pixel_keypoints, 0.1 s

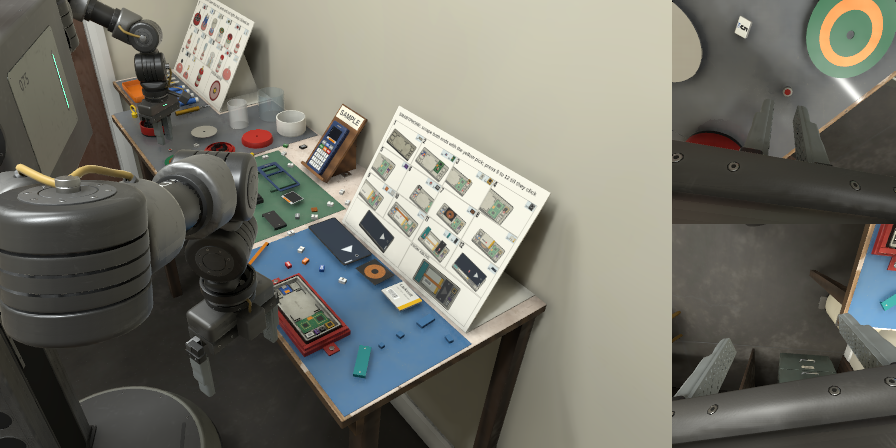R -134 187 785, 0 80 60, 63 -46 63, 110. L -486 -244 1601, -1 80 60, -45 53 -72, 22. Base. Camera 797, 0 -80 -60

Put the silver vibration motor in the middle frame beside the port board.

R396605500 L324315501327377503335370499 B500500500
